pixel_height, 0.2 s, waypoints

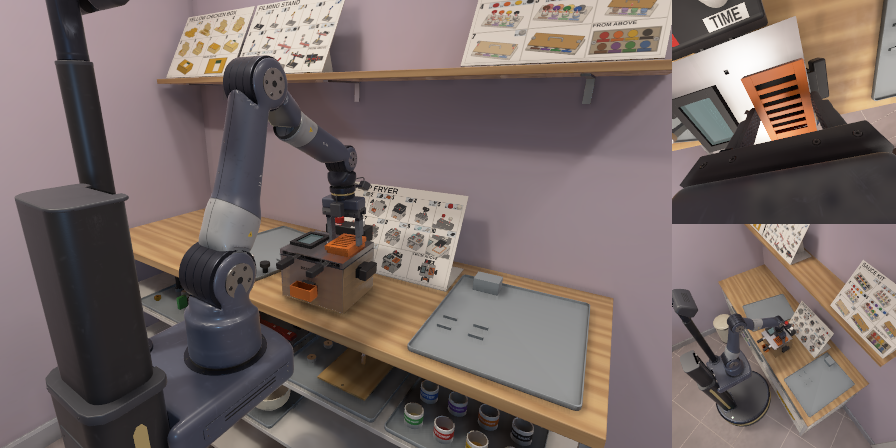R 27 380 1029, 6 100 0, 86 -5 -52, 73. Base. Camera 563, 0 31 95, 100 0 0

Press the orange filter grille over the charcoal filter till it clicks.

R345238182500500501490 B500500500
